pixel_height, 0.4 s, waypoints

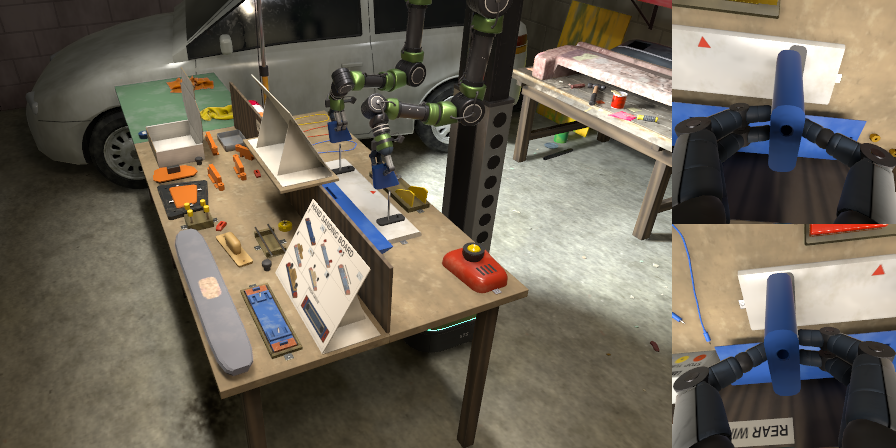R -8 960 2202, 1 100 -1, 40 -2 -91, 22, tips 0 -20 129, 12 19 130, -12 19 130. L 152 957 1808, 1 100 3, 41 2 -91, 22, tips 0 21 129, 12 -18 131, -12 -18 130. Base. Camera 1154, -1 54 84, 100 1 0

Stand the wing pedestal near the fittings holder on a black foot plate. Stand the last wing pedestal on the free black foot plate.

R337131187501500501485t500508496i500493497m500493497 L387176187499500500485t500492496i500508495m500506498 B500500500
